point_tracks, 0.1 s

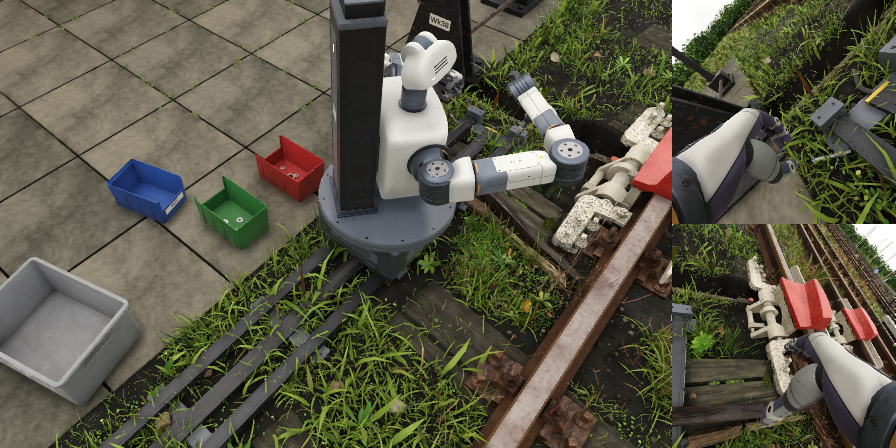R 664 -310 1782, 1 64 77, 99 -13 9, 96, tips 15 -12 123, 21 106 124, 4 106 125, -13 107 122, -28 104 102. L 503 -562 2315, 8 60 80, -80 52 -31, 26, tips 15 -26 125, 24 -67 125, 6 -67 125, -10 -40 66, -22 -39 60. Base. Camera 1560, -1 -63 -77
0: (545.3, 100.6, 1.689)
1: (518.0, 131.8, 1.776)
2: (551.2, 127.9, 1.787)
3: (0.015, -0.012, 0.123)
4: (0.021, 0.106, 0.124)
5: (0.004, 0.106, 0.125)
6: (-0.013, 0.107, 0.122)
7: (-0.028, 0.104, 0.102)
10: (454.2, 70.0, 2.219)
11: (447.5, 95.3, 2.308)
12: (455.3, 90.6, 2.322)
13: (0.015, -0.026, 0.125)
14: (0.024, -0.067, 0.125)
15: (0.006, -0.067, 0.125)
16: (-0.010, -0.040, 0.066)
17: (-0.022, -0.039, 0.060)
base: (0.000, 0.000, 0.000)

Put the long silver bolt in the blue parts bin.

10: (455.2, 74.3, 2.226)
11: (448.6, 99.1, 2.316)
12: (457.3, 95.1, 2.326)
13: (0.015, -0.027, 0.124)
14: (0.024, -0.066, 0.125)
